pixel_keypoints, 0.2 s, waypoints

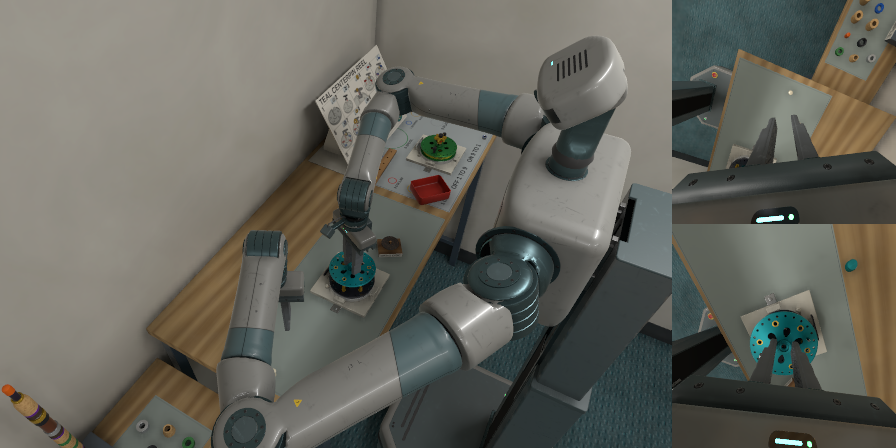R 44 109 1321, 0 68 74, -53 -63 58, 27. L -128 223 1099, 1 68 73, -100 2 -1, 27. Base. Camera 1139, -1 -68 -73

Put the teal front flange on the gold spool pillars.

R515518504517566510513558498 L437601500 B500500500
